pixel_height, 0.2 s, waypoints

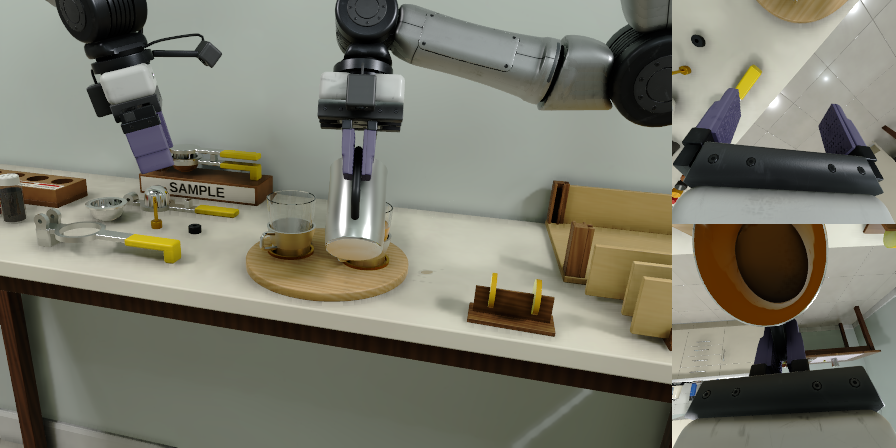R 30 153 619, -3 90 -43, 100 0 -7, 10. L -219 156 682, 25 97 7, 28 0 -96, 94. Base. Camera 331, 1 34 94, 100 -4 0

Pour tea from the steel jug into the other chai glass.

R302158181498500501490 L155149175500499501500 B500500500
